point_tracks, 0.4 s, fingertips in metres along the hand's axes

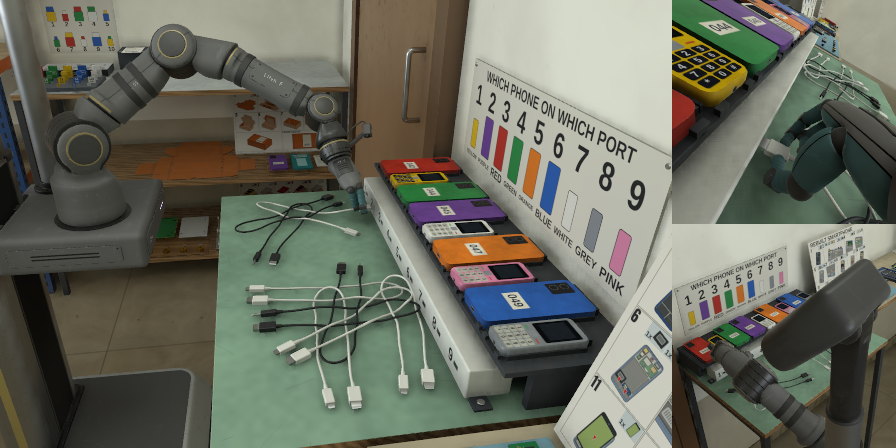R 55 -25 1094, 33 83 45, 10 44 -89, 6, tips 14 26 90, 15 50 92, 5 38 53. Base. Camera 502, 1 -89 -46
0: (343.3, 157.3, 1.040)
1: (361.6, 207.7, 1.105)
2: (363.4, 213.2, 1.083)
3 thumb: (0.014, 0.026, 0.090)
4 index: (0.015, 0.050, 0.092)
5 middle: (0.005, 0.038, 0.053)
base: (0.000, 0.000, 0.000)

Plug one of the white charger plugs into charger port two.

0: (346.2, 156.8, 1.043)
1: (364.6, 207.6, 1.106)
2: (366.1, 211.8, 1.088)
3 thumb: (0.018, 0.049, 0.076)
4 index: (0.020, 0.028, 0.076)
5 middle: (0.006, 0.038, 0.053)
